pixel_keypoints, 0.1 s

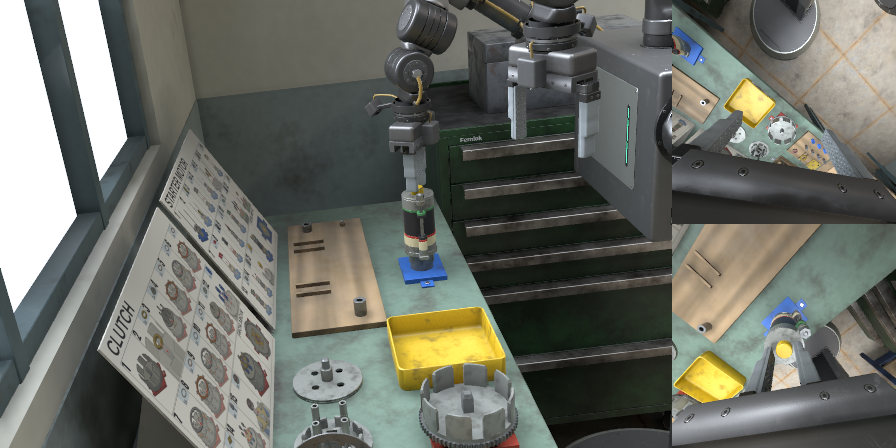R 147 -78 1459, 10 92 38, 45 -38 81, 28. L 285 -114 1051, 10 92 39, 52 28 -80, 110. Base. Camera 1490, -10 -92 -39

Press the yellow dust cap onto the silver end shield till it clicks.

R572319503572420503581408503 L713235500 B500500500
